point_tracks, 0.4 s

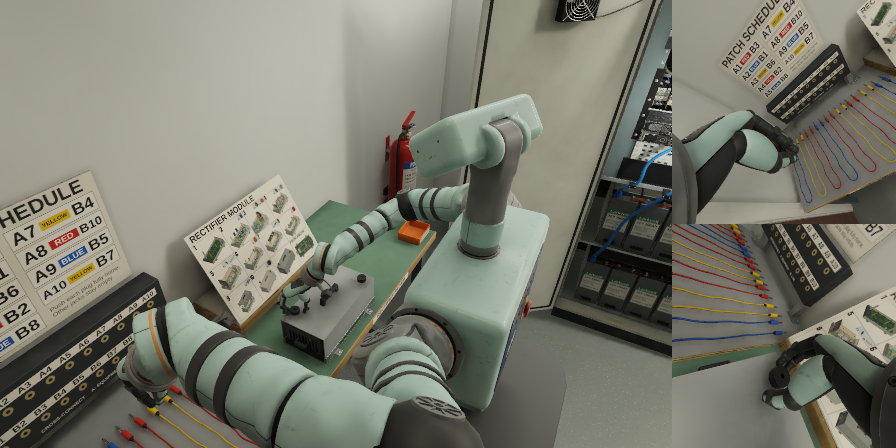R -112 241 1201, 4 81 58, -100 2 5, 35, tips 13 15 104, 20 63 105, 5 63 105. L -253 243 602, 4 82 57, 92 19 -33, 0, tips 13 -36 104, 20 -42 105, 5 -41 105. Base. Camera 995, -4 -82 -57
0: (290.4, 277.4, 1.132)
1: (304.8, 309.1, 1.200)
2: (285.1, 309.2, 1.203)
3: (0.013, 0.015, 0.104)
4: (0.020, 0.063, 0.105)
5: (0.005, 0.063, 0.105)
10: (127.5, 339.4, 0.533)
11: (160.0, 398.8, 0.598)
12: (148.8, 394.2, 0.605)
13: (0.013, -0.036, 0.104)
14: (0.020, -0.042, 0.105)
15: (0.005, -0.041, 0.105)
base: (0.000, 0.000, 0.000)

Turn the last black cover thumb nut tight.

0: (290.6, 276.5, 1.134)
1: (302.6, 303.2, 1.218)
2: (287.1, 313.8, 1.188)
3: (0.013, 0.016, 0.104)
10: (127.4, 339.1, 0.534)
11: (159.8, 398.5, 0.599)
12: (148.6, 393.9, 0.605)
13: (0.014, -0.039, 0.102)
14: (0.020, -0.040, 0.105)
15: (0.006, -0.040, 0.105)
